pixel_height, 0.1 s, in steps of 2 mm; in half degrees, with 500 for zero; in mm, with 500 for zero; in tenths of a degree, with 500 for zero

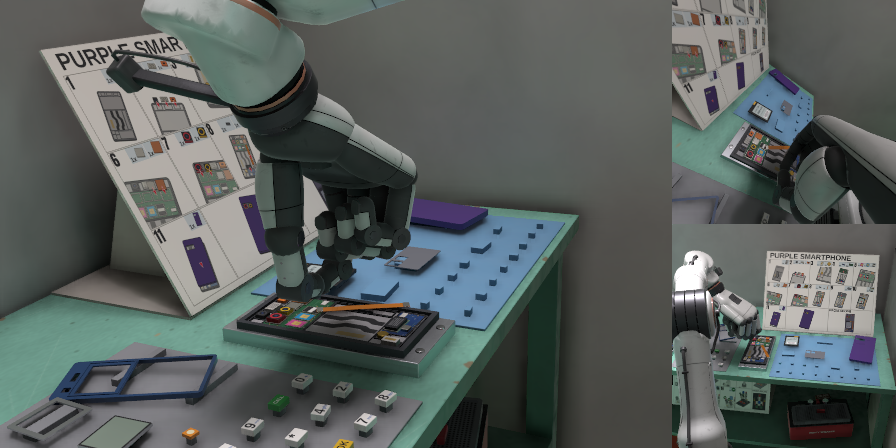R -26 275 659, -3 100 -4, 56 5 83, 0, tips 24 56 154, 27 74 157, 9 62 97, -14 58 86, -31 57 78. Base. Camera 1098, -2 30 95, 100 5 0

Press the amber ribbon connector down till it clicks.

R321297412500500500500t500501499i500498499m500500500r500500500l500500500 B500500500
